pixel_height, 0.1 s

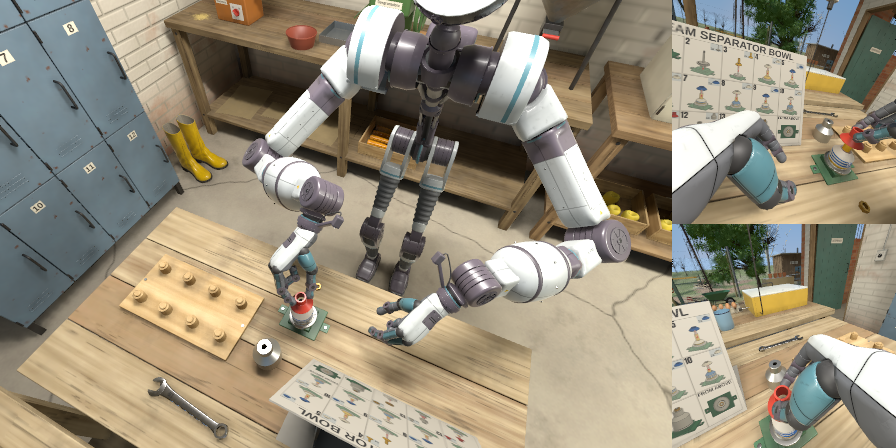R -75 757 355, 22 82 -53, -93 0 -38, 11, tips 23 36 153, 24 79 155, 9 56 79. L 125 806 310, -64 71 29, 41 0 91, 19, tips 21 -30 153, 22 -85 155, 9 -54 93. Base. Camera 899, 2 79 61, 100 -2 0

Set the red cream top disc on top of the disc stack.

R299298120500500500489t501506499i501494499m500500500 L378320093t500500500i500500500m500500500 B500500500
